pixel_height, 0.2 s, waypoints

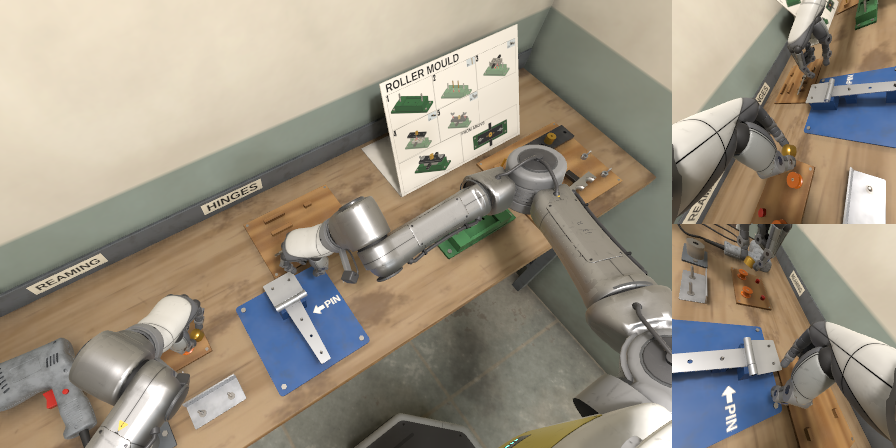R -53 838 374, 2 100 0, -99 2 16, 19, tips 15 26 134, 17 76 136, 6 47 80, -11 43 71. L -250 798 227, 0 100 0, -22 0 -97, 7, tips 16 -35 135, 16 -68 136, 7 -48 73, -11 -45 64. Camera 935, 1 86 50, 100 -2 0

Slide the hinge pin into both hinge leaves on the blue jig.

R304260095501519501498t500501500i500496500m500500500r500500500 L194333138500500500493t501495499i500505499m500500500r500500500
